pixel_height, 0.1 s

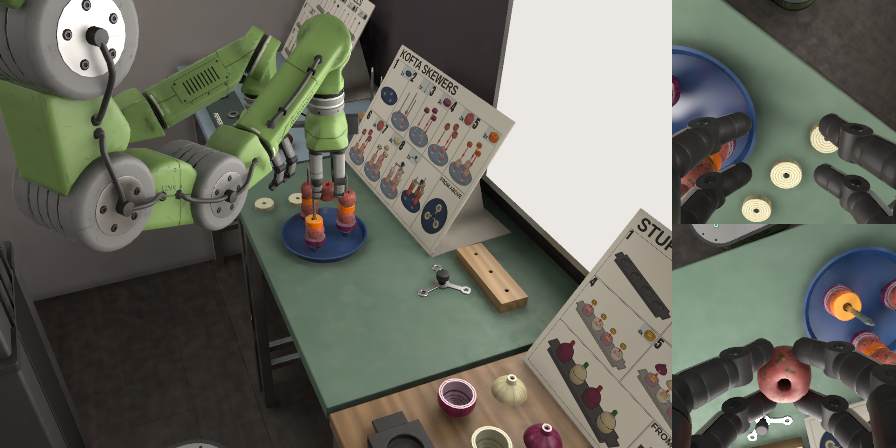R -21 597 914, 0 100 -1, -8 1 100, 11, tips 18 -13 145, 18 13 145, -18 13 145, -18 -13 146. L -144 672 1074, 0 100 -1, -82 1 57, 42, tips 19 29 147, 18 -29 147, -18 -29 147, -18 29 147. Base. Camera 795, 0 59 80, 100 1 0

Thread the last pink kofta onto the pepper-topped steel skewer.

R316171197501500500489t500506497i501492497m501490496r501508497 L263179085501507500501t500500500i500500500m500500500r500500500 B500500500
